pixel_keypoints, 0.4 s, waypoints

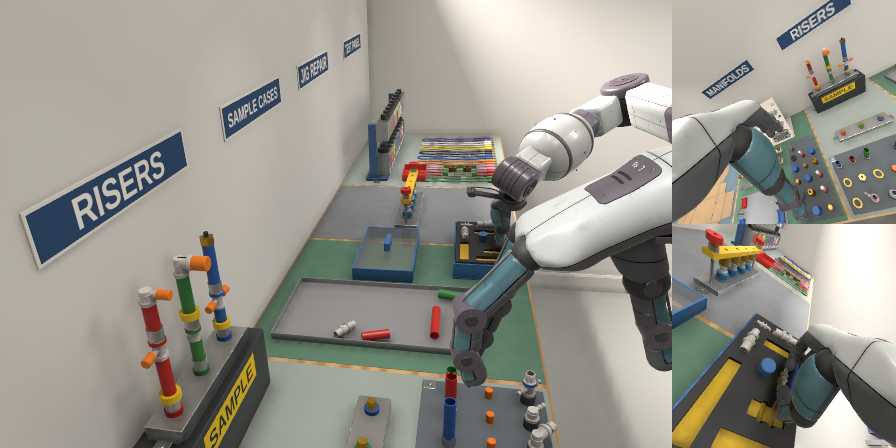R 442 46 1431, 7 91 41, 26 -42 87, 16, tips 24 32 133, 26 83 135, 9 54 84. L 178 98 409, 6 91 42, 100 -2 -9, 119, tips 22 14 152, 30 -130 154, 6 -130 154. Base. Camera 714, -6 -91 -41

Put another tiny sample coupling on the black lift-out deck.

R664464500661528503661521498t500500499i500497500m500500500 L749475501822687500637687500 B500500500
